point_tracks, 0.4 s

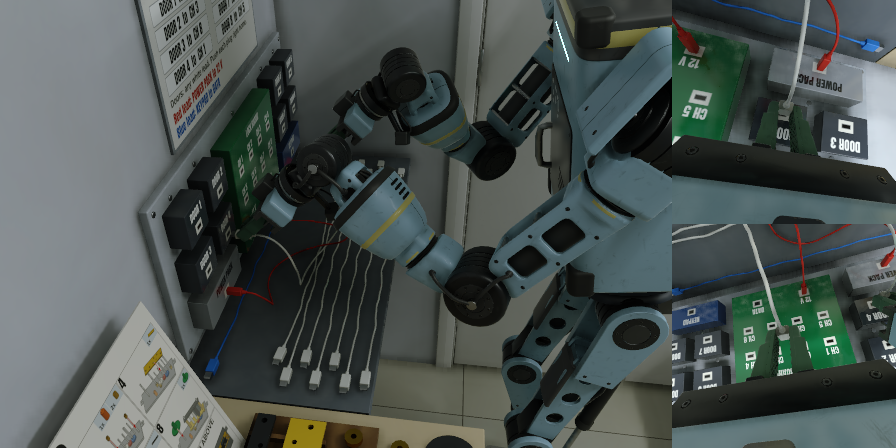R -23 -146 1171, -66 52 54, -18 59 -79, 15. L -155 10 1077, -66 53 54, -18 59 -79, 15. Base. Camera 1630, -5 -81 -59
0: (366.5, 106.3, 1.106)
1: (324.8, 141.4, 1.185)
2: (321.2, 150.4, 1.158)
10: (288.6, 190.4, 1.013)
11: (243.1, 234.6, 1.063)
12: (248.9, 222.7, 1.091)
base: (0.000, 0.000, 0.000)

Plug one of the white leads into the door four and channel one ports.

0: (366.5, 106.4, 1.107)
1: (324.1, 143.3, 1.179)
2: (322.0, 148.5, 1.164)
10: (278.4, 190.2, 1.016)
11: (234.8, 231.6, 1.072)
12: (238.3, 224.8, 1.088)
